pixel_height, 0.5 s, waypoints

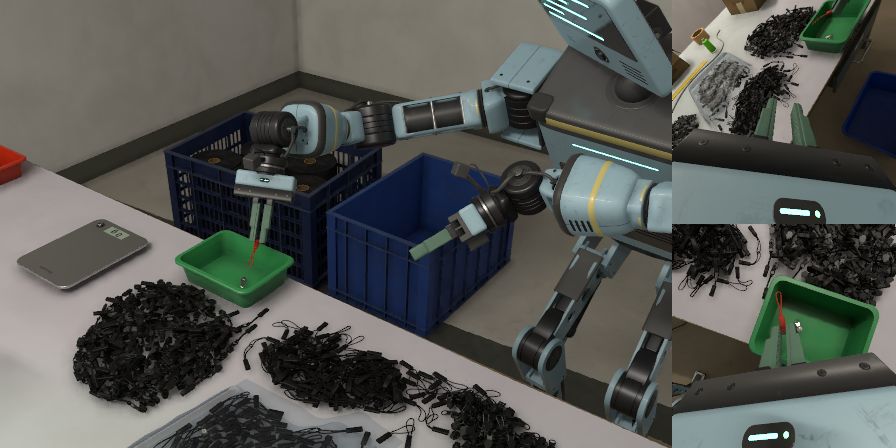R -156 762 1255, -15 83 -54, -99 -10 12, 8. L 134 708 1110, -85 52 -12, 18 49 85, 21. Camera 865, -1 51 86, 100 1 0

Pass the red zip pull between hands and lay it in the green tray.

R237234087502540491497 L418251157
